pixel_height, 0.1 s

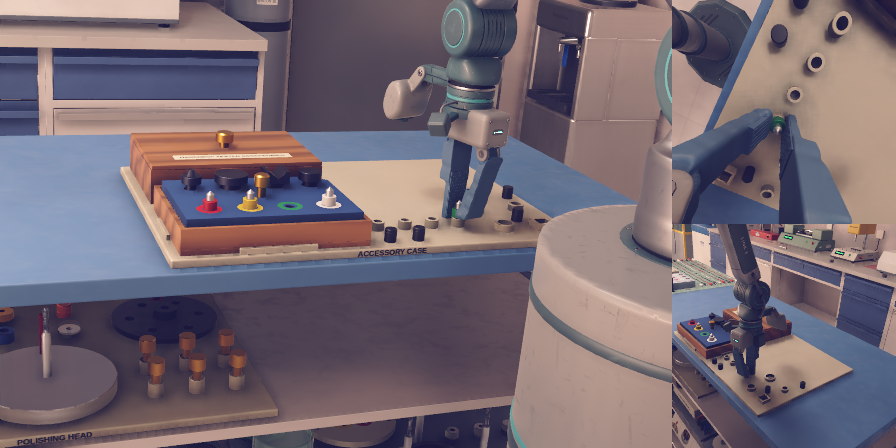R 198 424 1318, 0 100 0, -58 0 82, 16. Base. Camera 455, 3 33 94, 100 -8 0

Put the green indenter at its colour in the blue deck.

R455206036500500500494 B500500500
